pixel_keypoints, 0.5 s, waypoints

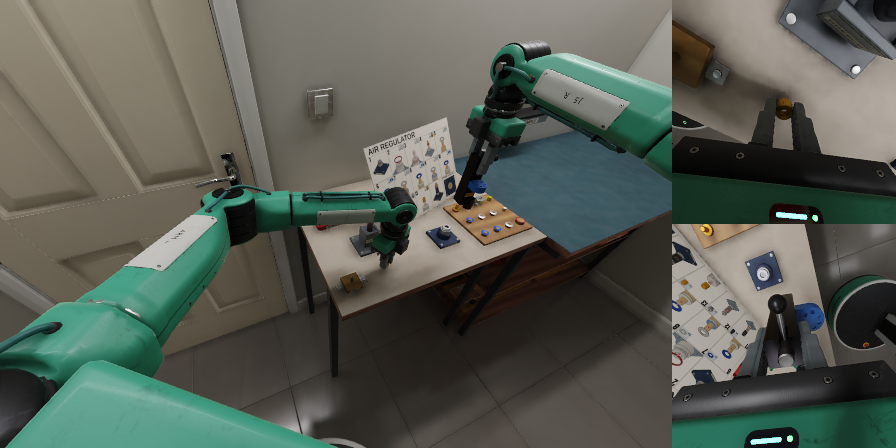R 338 -142 614, 0 73 68, 23 67 -71, 32. L 147 110 748, 0 73 68, 71 -48 52, 18. Base. Camera 624, 0 -73 -68

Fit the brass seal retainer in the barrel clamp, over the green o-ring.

R660334498634404492645417504 L556457417552505426547515427 B500500500
